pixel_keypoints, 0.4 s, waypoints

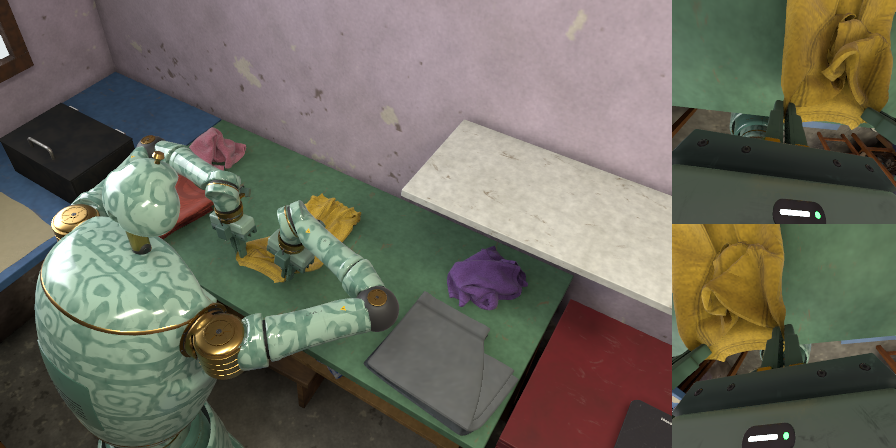R -122 127 1538, -14 65 75, 82 50 -28, 4. L -248 72 1587, 10 77 63, 82 29 -48, 4. Base. Camera 1296, 0 -69 -72

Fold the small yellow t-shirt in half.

R457508483446550483456560482 L396463483409523481399517483 B500500500
